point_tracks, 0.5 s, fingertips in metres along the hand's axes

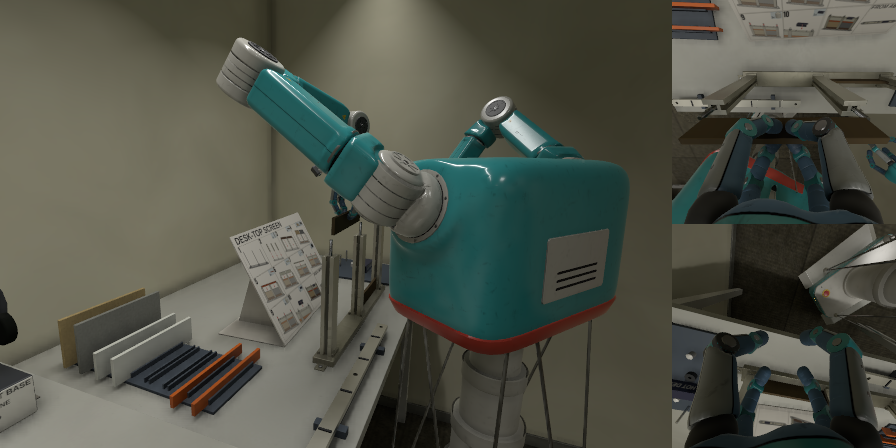R 303 118 1147, -3 98 20, -76 10 -64, 49, tips 0 -31 123, 32 0 123, 0 31 123, -31 0 123. L 29 -22 896, -3 98 18, -42 -18 89, 9, tips 0 11 121, 12 0 121, 0 -11 121, -11 0 121. Base. Camera 477, 3 -98 -19
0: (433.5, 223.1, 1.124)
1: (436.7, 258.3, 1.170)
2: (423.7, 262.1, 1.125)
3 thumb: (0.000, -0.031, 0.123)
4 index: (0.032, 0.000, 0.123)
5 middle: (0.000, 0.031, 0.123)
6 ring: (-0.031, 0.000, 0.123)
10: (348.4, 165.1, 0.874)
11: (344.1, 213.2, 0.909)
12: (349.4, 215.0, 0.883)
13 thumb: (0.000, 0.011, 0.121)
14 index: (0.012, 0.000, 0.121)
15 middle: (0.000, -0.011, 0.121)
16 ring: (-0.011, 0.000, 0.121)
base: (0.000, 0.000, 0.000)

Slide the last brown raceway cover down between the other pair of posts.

3 thumb: (0.000, -0.032, 0.123)
10: (348.3, 172.8, 0.877)
11: (344.9, 220.8, 0.908)
12: (348.5, 222.2, 0.890)
13 thumb: (0.000, -0.003, 0.112)
14 index: (-0.011, -0.002, 0.105)
15 middle: (0.002, 0.010, 0.107)
16 ring: (0.009, -0.002, 0.108)
